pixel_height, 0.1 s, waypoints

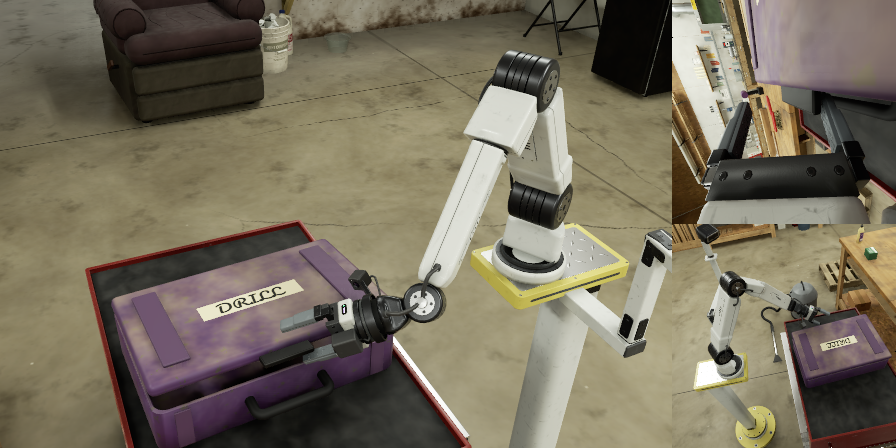R -44 681 742, -92 39 1, 39 91 14, 68. Camera 829, 1 54 84, 100 -1 0

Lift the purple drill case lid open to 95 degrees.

R292295215480511493500
